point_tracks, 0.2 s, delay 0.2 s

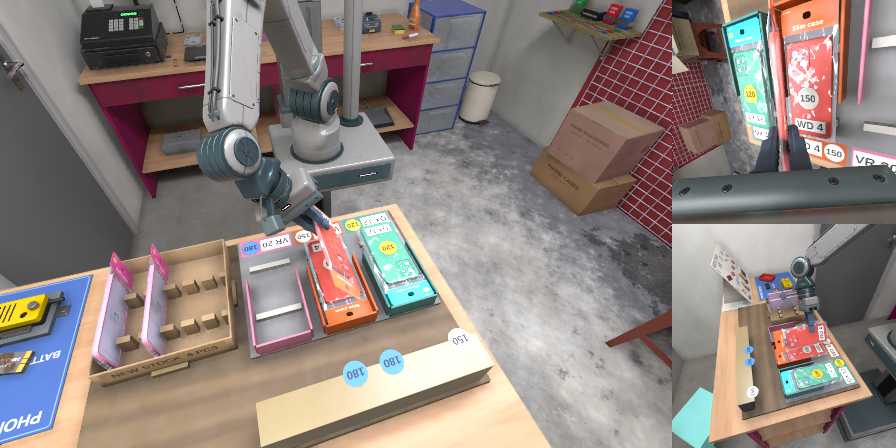R -31 4 615, 54 46 71, -79 55 25, 10. Base. Camera 595, -1 -69 -73
0: (277.2, 192.6, 0.530)
1: (324.9, 220.9, 0.611)
2: (312.7, 229.6, 0.618)
base: (0.000, 0.000, 0.000)

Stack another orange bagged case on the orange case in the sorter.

0: (278.2, 193.6, 0.531)
1: (325.6, 221.7, 0.612)
2: (314.6, 229.8, 0.619)
